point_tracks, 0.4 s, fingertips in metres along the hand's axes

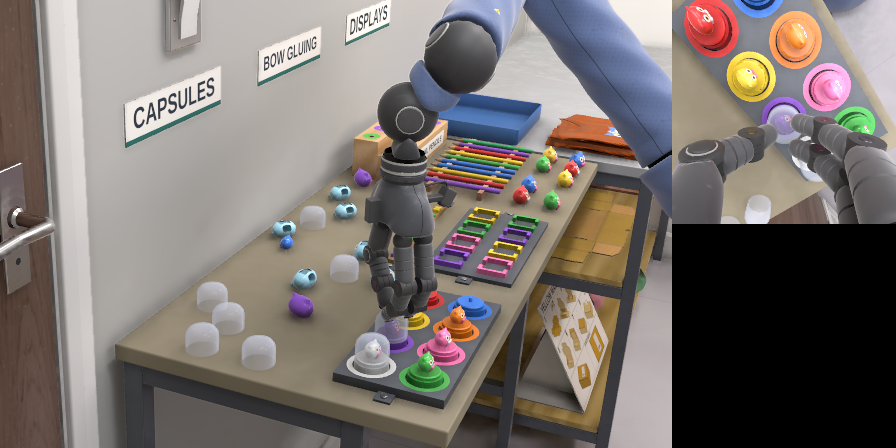R 77 104 1345, -5 93 37, 45 35 -82, 12, tips 0 -18 176, 15 17 177, -15 16 178. Base. Camera 1452, 5 -93 -37
0: (398.5, 217.4, 1.301)
1: (386.1, 294.6, 1.359)
2: (397.9, 304.5, 1.332)
3 thumb: (0.000, -0.018, 0.176)
4 index: (0.015, 0.017, 0.177)
5 middle: (-0.015, 0.016, 0.178)
base: (0.000, 0.000, 0.000)

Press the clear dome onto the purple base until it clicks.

0: (398.6, 225.3, 1.305)
1: (385.5, 301.6, 1.364)
2: (397.6, 312.1, 1.336)
3 thumb: (0.000, -0.019, 0.176)
4 index: (0.015, 0.017, 0.178)
5 middle: (-0.015, 0.018, 0.178)
